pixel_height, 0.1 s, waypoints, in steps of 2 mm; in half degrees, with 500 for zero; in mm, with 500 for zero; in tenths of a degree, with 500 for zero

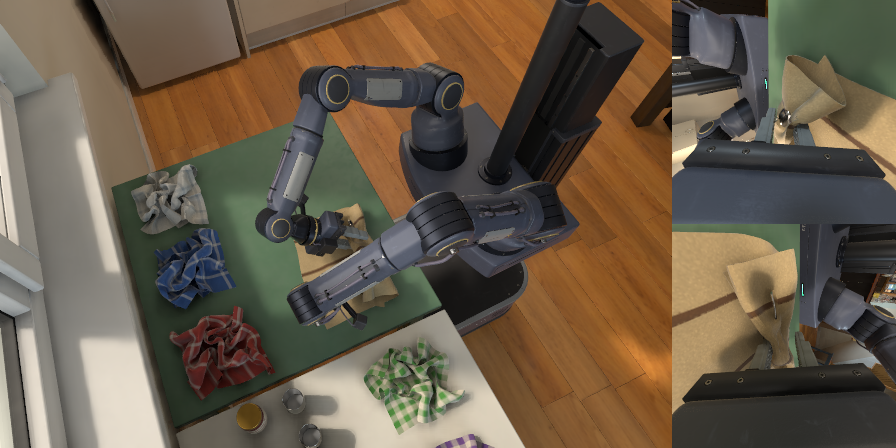R 23 1032 514, 82 56 10, 53 -82 24, 31. L 58 1033 436, 63 55 55, -52 82 -23, 24. Base. Camera 1867, -3 88 48, 100 3 0

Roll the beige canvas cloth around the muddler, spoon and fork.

R357239417500500500493 L373269417500501501491 B500500500
